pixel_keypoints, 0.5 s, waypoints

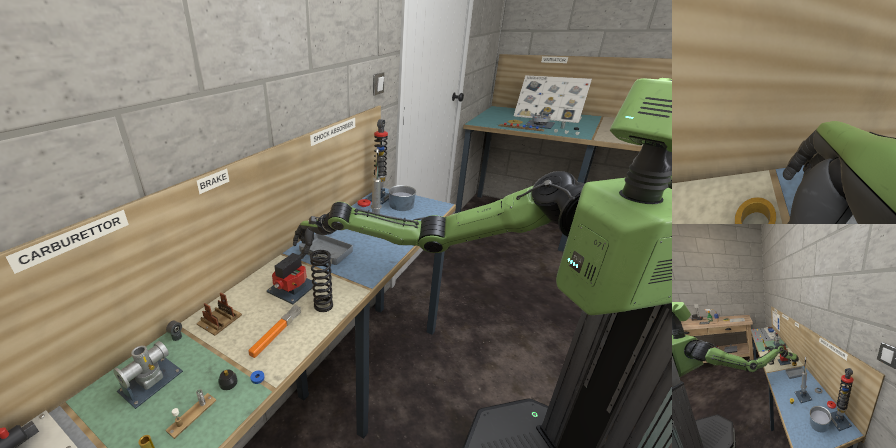R -125 83 1313, -43 84 33, -40 -51 76, 38, tips 15 10 124, 15 84 125, 6 43 75, -10 40 66. Base. Camera 768, -3 -88 -48

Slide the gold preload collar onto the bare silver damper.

R470510517460563511452547514t500500500i500500500m501500500r500500500 B500500500
